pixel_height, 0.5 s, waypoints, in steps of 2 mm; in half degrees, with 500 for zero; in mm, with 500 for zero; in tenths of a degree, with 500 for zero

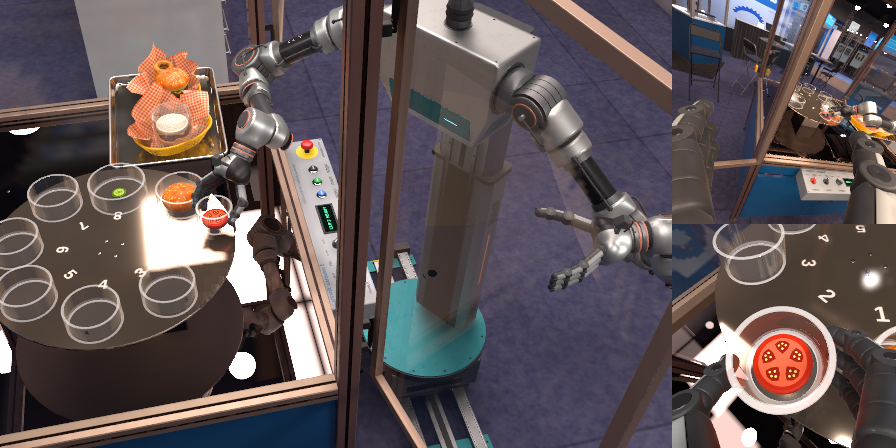R -277 1341 1412, -41 67 -62, -83 0 56, 85, tips 0 -54 145, 23 46 147, 0 49 146, -23 47 147. L 428 1069 1038, -99 14 -3, -7 -28 96, 126, tips 0 76 145, 23 -74 147, 0 -74 147, -23 -74 147. Base. Camera 2404, 1 70 71, 100 -2 0

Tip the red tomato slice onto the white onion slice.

R203176561511487503486t500509500i500496500m500493500r500496500 L550245667 B500500500
